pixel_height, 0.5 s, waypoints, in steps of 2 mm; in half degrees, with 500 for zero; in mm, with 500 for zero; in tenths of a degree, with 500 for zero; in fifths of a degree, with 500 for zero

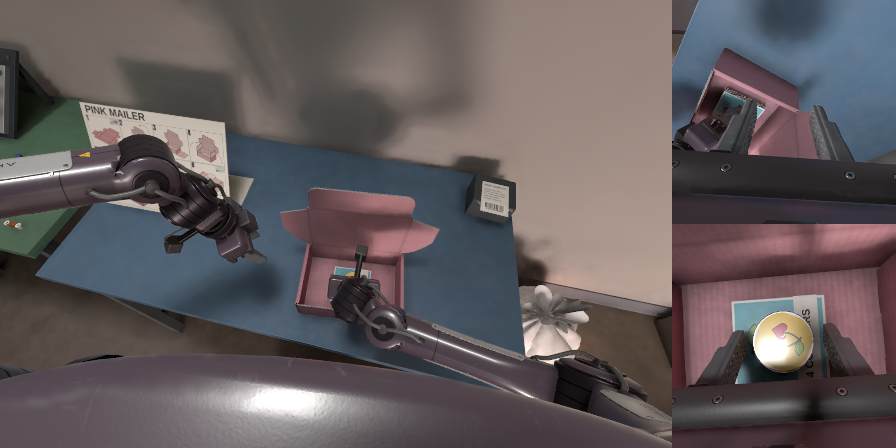R 46 718 284, 6 86 51, 99 0 -12, 72. L -169 563 302, 26 96 14, -37 -3 93, 50. Base. Head 7 57. Camera 1550, 0 84 54, 100 0 0

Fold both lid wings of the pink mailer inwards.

R353277429500500500500 L253240506500500500500 B500500500 E501500
